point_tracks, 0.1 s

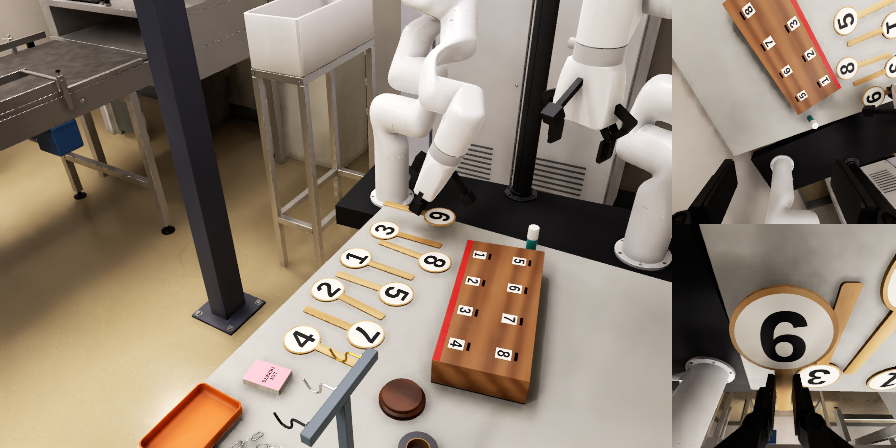R 200 -52 1364, -27 67 69, -51 51 -69, 17. L 419 -138 987, 4 82 57, -58 -44 68, 89. Camera 1628, -6 -82 -56
0: (438.5, 164.1, 1.281)
1: (421.9, 197.6, 1.377)
2: (415.6, 205.1, 1.351)
10: (592.5, 76.0, 0.919)
11: (551.3, 132.7, 1.025)
12: (606.3, 154.6, 0.950)

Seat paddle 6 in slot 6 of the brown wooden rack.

0: (437.5, 161.0, 1.278)
1: (420.9, 197.2, 1.367)
2: (417.5, 201.3, 1.353)
